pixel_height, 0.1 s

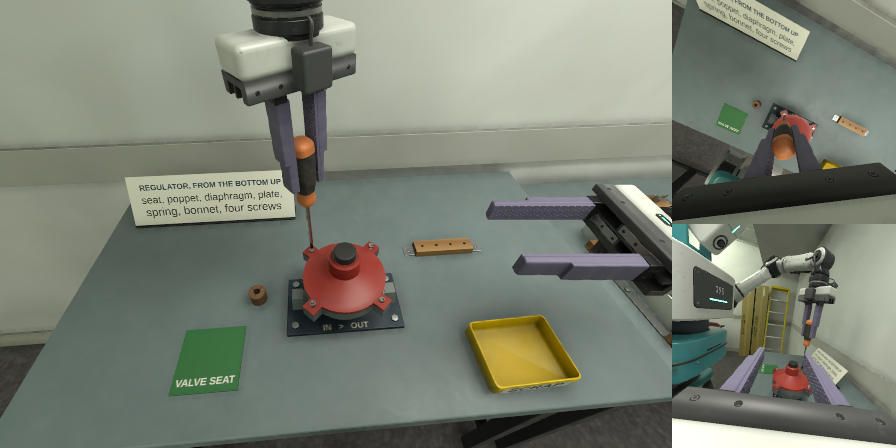R 201 249 224, -100 0 0, 0 0 100, 71. L -42 235 317, 0 100 0, 77 0 63, 29. Base. Head 0 46. Camera 489, 0 72 70, 100 0 0

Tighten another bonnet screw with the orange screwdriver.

R512234240500500500500 L303176251500446501471 B500500500 E499500
